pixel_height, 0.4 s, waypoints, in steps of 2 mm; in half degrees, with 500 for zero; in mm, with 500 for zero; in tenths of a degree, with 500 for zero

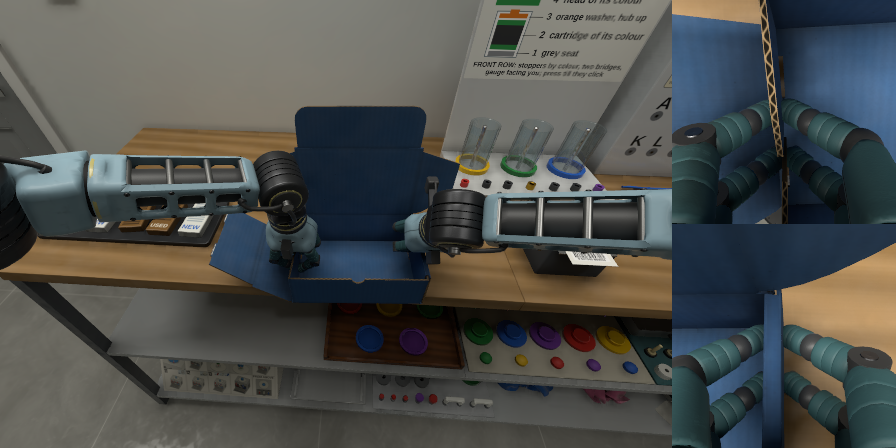R 159 461 429, 1 80 60, 100 0 -2, 3, tips 18 -15 129, 19 4 128, -19 5 128, -19 -15 128. L -73 478 394, 2 98 21, 100 0 -8, 0, tips 19 3 130, 19 -9 130, -19 -6 128, -19 7 130. Base. Camera 1349, 0 70 72, 100 0 0

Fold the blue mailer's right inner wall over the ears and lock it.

R414239443500500500497t500513494i500483490m500483490r500513494 L297259434499500500501t500478486i499535475m499528481r499469478 B500500500
